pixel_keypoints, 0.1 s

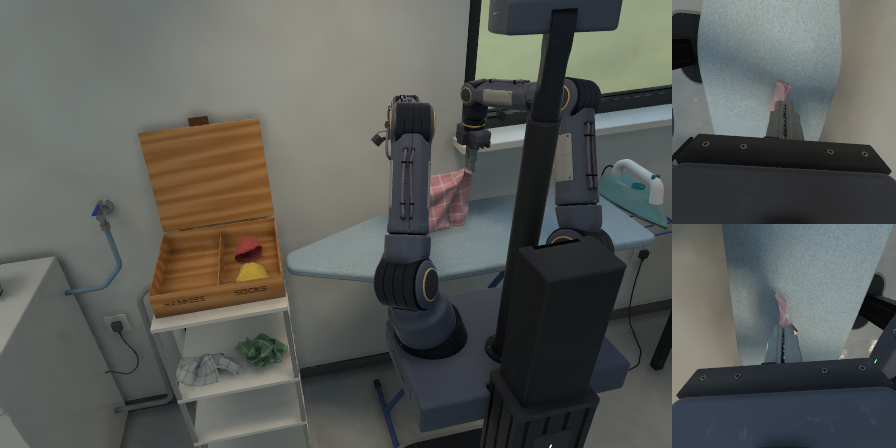R 410 -180 1458, 7 85 53, 35 48 -81, 2. L 208 -132 1440, 7 85 53, -19 -51 84, 2. Base. Camera 1745, -7 -84 -53

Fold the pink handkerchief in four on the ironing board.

R639367494634422492636424497 L570391496567443498570449493 B500500500
